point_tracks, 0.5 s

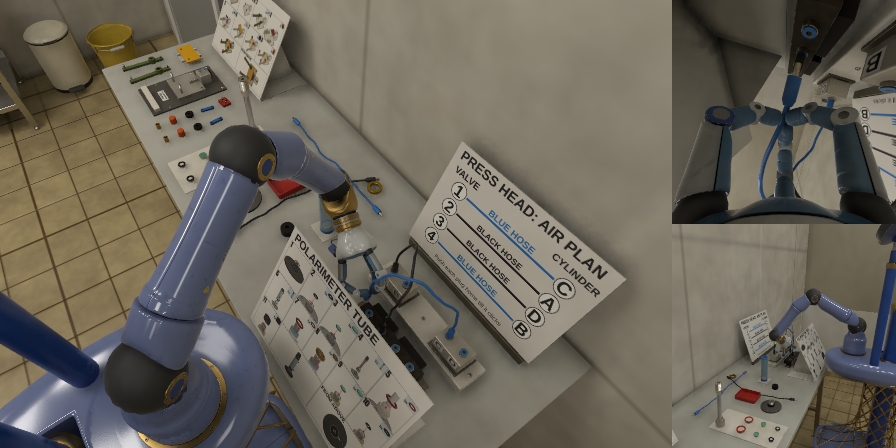R 79 151 925, 34 94 -3, 94 -33 5, 5, tips 0 -11 132, 9 6 133, -8 7 132. Base. Camera 982, 0 -59 -81
0: (352.9, 240.8, 0.928)
1: (366.2, 295.5, 0.924)
2: (377.3, 291.5, 0.925)
3: (0.000, -0.011, 0.132)
4: (0.009, 0.006, 0.133)
5: (-0.008, 0.007, 0.132)
base: (0.000, 0.000, 0.000)

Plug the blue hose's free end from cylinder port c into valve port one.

0: (353.1, 250.1, 0.951)
1: (367.6, 303.3, 0.944)
2: (376.1, 300.1, 0.945)
3: (0.000, -0.006, 0.129)
4: (0.002, 0.001, 0.128)
5: (-0.002, 0.002, 0.128)
